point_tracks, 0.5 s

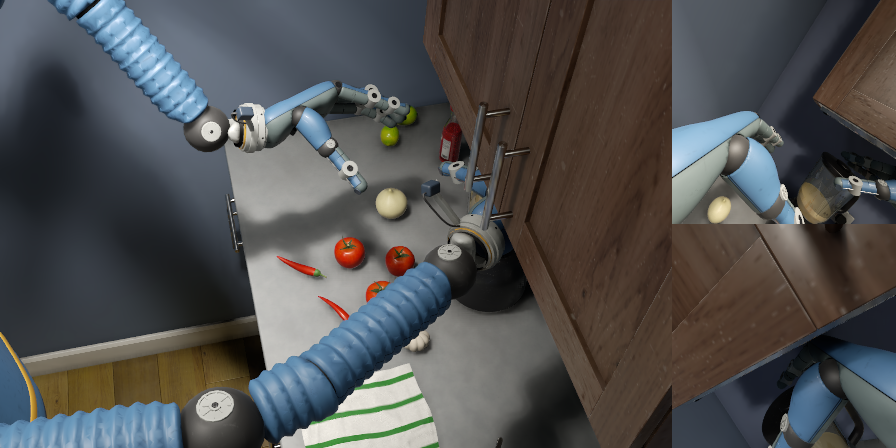R 306 -124 1439, 2 -52 85, 97 -20 -15, 154, tips 23 -39 187, 38 113 206, 7 168 200, -24 191 185. L 77 -146 1537, 85 52 7, -43 78 -45, 154, tips 27 18 196, 37 -167 198, 7 -168 200, -22 -168 194. Camera 2362, 0 -62 -78
0: (523.5, 184.8, 1.337)
1: (462.0, 162.2, 1.452)
2: (562.3, 140.5, 1.426)
3: (0.023, -0.039, 0.187)
4: (0.038, 0.113, 0.206)
5: (0.007, 0.168, 0.200)
6: (-0.024, 0.191, 0.185)
10: (321.1, 109.7, 1.529)
11: (356.8, 179.4, 1.498)
12: (395.4, 110.2, 1.577)
13: (0.027, 0.018, 0.196)
14: (0.037, -0.167, 0.198)
15: (0.007, -0.168, 0.200)
16: (-0.022, -0.168, 0.194)

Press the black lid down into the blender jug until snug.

0: (520.4, 193.8, 1.338)
1: (458.8, 170.8, 1.453)
2: (558.8, 148.8, 1.428)
10: (321.1, 109.7, 1.529)
11: (356.9, 179.3, 1.498)
12: (395.4, 110.1, 1.577)
14: (0.037, -0.167, 0.199)
15: (0.007, -0.168, 0.199)
16: (-0.022, -0.169, 0.194)
